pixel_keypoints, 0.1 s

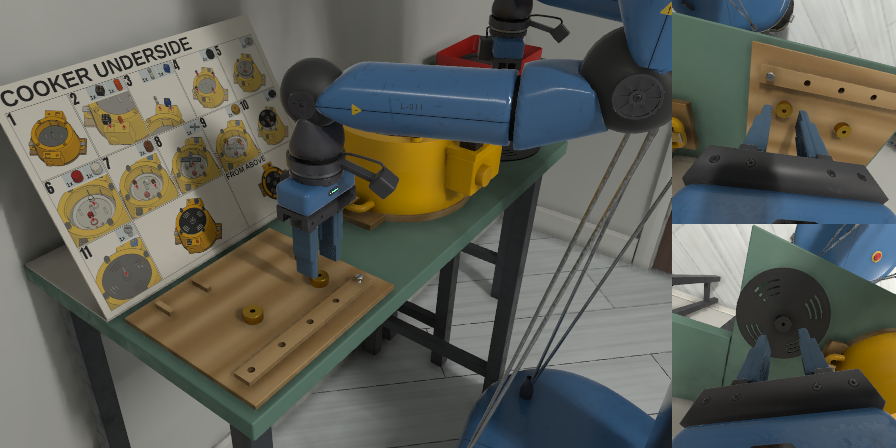R 300 -229 1180, 0 84 54, -12 54 -83, 42. L -22 43 821, 1 84 54, -60 44 -67, 36. Base. Camera 520, 0 -84 -54

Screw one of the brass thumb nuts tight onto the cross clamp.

R669218500 L480444511 B500500500
